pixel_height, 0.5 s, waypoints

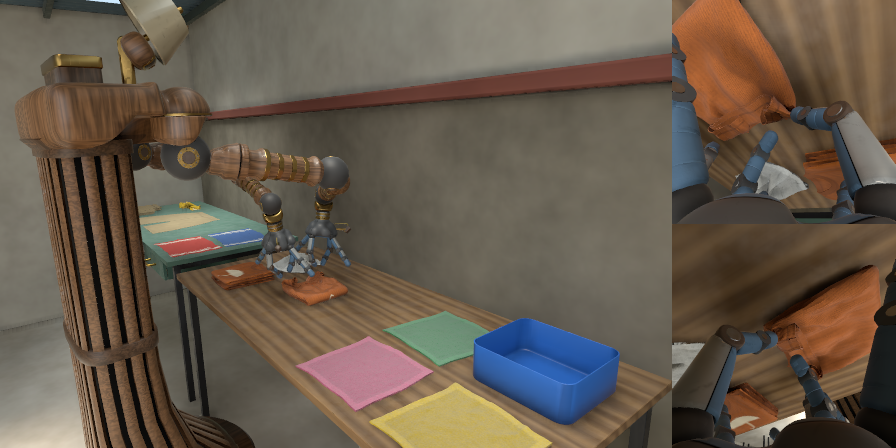R -91 554 1770, -12 98 -15, -59 -19 -78, 32, tips 0 -25 179, 146 0 157, 0 26 179, -146 0 158. L -223 556 1673, 11 98 14, -60 18 -78, 32, tips 0 26 179, 144 0 159, 0 -26 179, -146 0 158. Base. Camera 649, -1 22 98, 100 4 0

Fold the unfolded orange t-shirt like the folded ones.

R318259103500500500501t500500500i500500500m500500500r499500500 L283268101500500500501t500500500i502500498m500500500r500500500
